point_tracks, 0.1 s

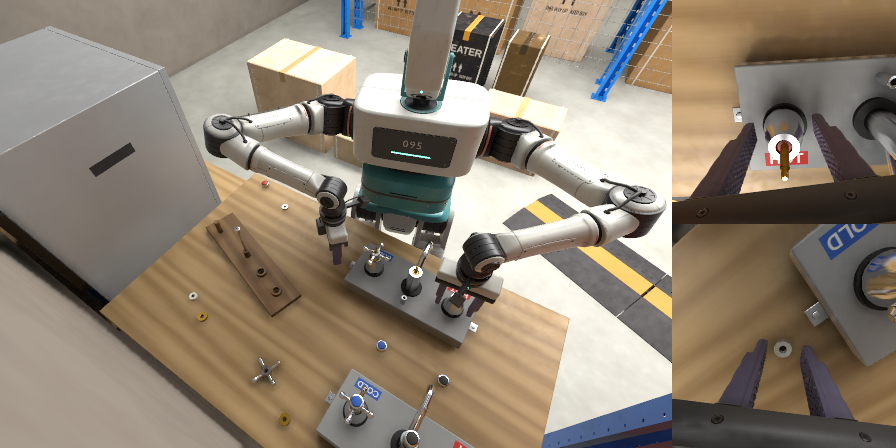R -2 89 1008, 3 63 78, 23 75 -62, 41. L 300 203 858, 7 58 81, -89 -34 32, 68. Base. Camera 870, -3 -63 -78
0: (332.9, 227.8, 0.915)
1: (332.0, 244.7, 1.027)
2: (336.6, 261.2, 0.989)
10: (464.8, 282.8, 0.761)
11: (436.3, 296.3, 0.872)
12: (471.1, 310.6, 0.845)
base: (0.000, 0.000, 0.000)

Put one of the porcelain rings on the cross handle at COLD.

0: (332.1, 230.1, 0.920)
1: (331.4, 246.4, 1.032)
2: (335.9, 262.9, 0.995)
